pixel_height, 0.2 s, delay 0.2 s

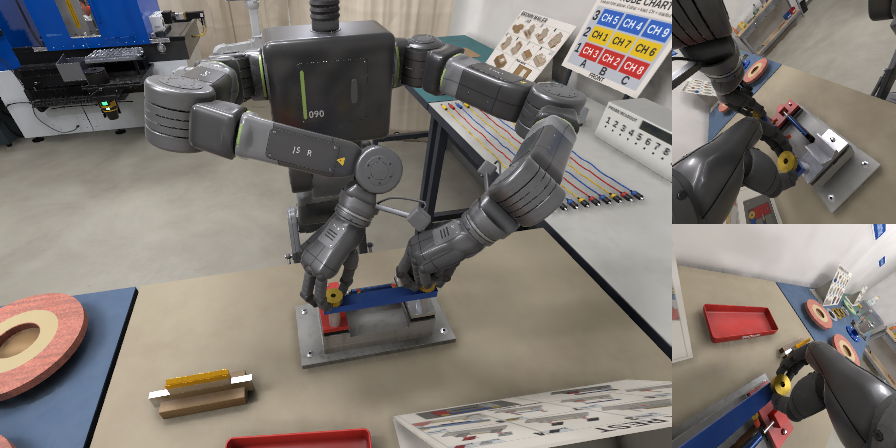R -18 479 399, -1 100 0, -76 0 -65, 24, tips 14 27 124, 23 67 125, 5 66 125, -10 42 57, -22 42 51. L 140 478 427, 0 100 0, 100 0 -6, 25, tips 15 -26 124, 24 -66 125, 6 -66 125, -10 -42 57, -22 -41 51. Base. Camera 638, -2 63 78, 100 3 0

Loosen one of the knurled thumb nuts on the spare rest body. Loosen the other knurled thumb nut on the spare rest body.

R333294160500416499485t502520494i499489497m500490496r499501499l501499501 L425280161500415500485t502483495i499507498m499509496r499499499l500499499 B500500500
